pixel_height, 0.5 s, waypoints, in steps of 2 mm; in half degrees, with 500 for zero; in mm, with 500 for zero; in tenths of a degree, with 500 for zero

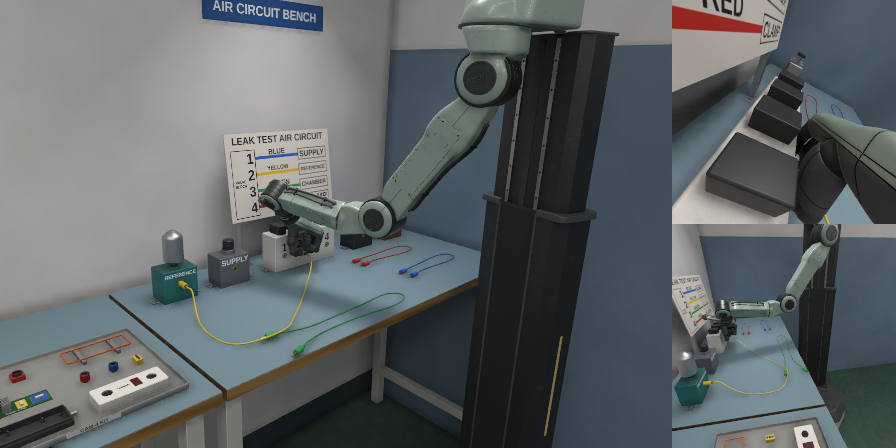R -92 553 1540, -8 99 11, 81 0 59, 0, tips 16 45 126, 24 70 130, 8 54 76, -13 52 68. Base. Camera 1413, 1 28 96, 100 -3 0

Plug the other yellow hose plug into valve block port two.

R298254430500498500500t510525484i506471480m500499501r500500500 B500500500
